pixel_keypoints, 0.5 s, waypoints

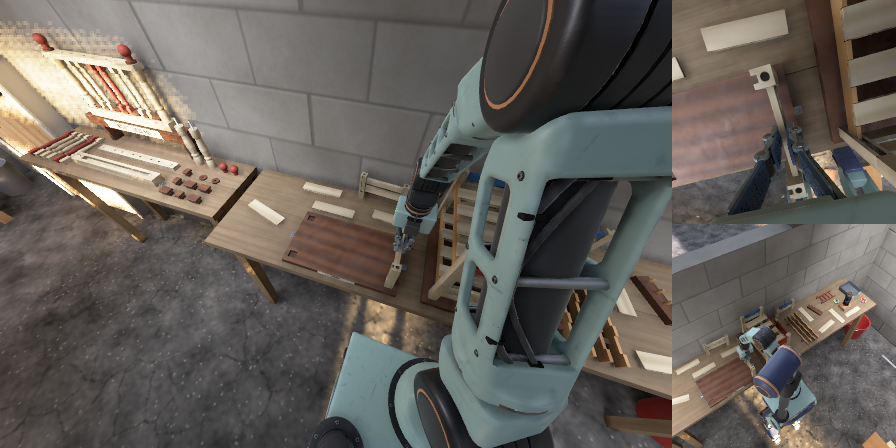R 200 69 690, 1 61 79, 95 25 -20, 9. Base. Camera 713, 0 -61 -80

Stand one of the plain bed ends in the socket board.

R574498509555530511571537505 B500500500
